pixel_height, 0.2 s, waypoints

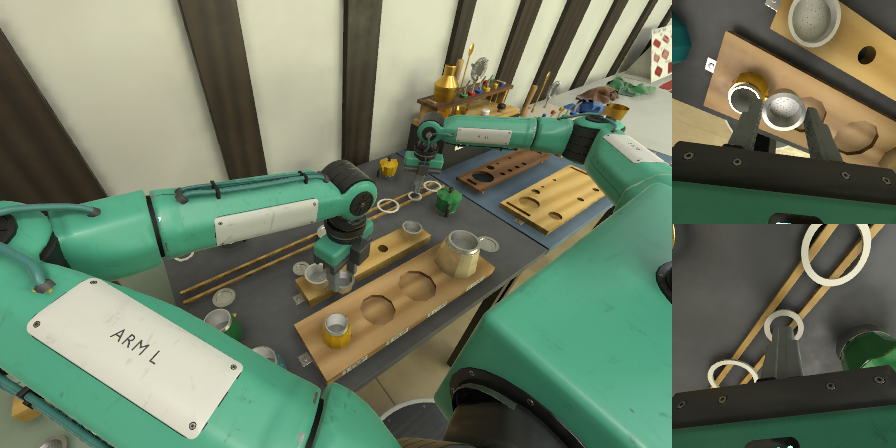R 266 578 806, -1 100 0, 98 1 -18, 0. L 14 474 366, -1 100 0, 64 1 77, 45. Base. Camera 619, 0 68 74, 100 0 0

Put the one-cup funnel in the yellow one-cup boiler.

R416187041 L337296142499506500491 B500500500
